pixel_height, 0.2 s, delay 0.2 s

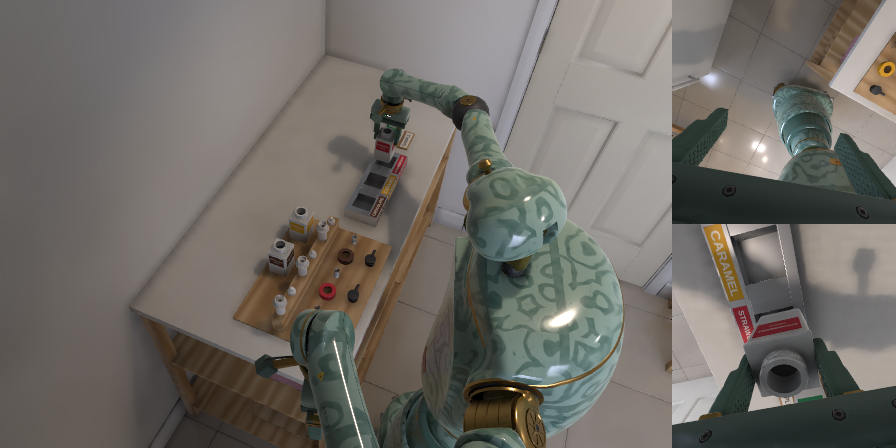R 193 1156 1297, -2 100 -1, -92 -1 39, 55. L 2 884 349, 0 100 0, 15 0 99, 110. Base. Camera 1292, 2 77 63, 100 -3 0

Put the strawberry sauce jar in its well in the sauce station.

R385139126500500500495 L321397408 B500500500
